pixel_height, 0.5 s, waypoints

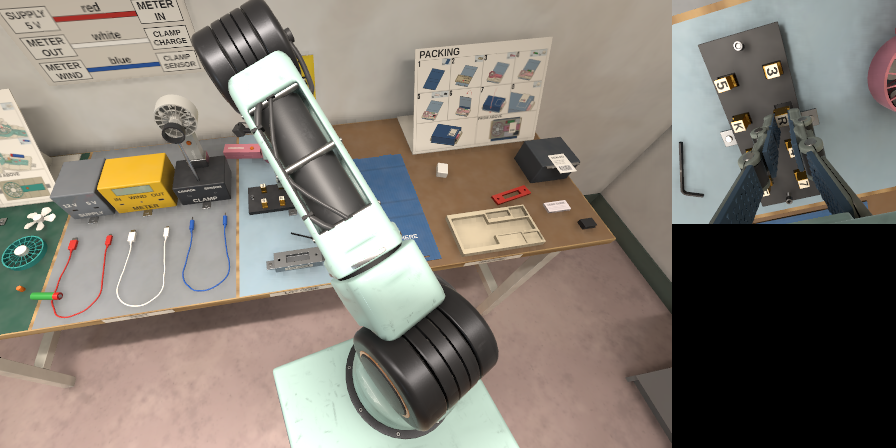R -155 696 624, -1 100 1, -17 -1 98, 13. Base. Camera 755, 0 83 56, 100 0 0

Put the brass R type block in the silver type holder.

R281193092500500500488 B500500500
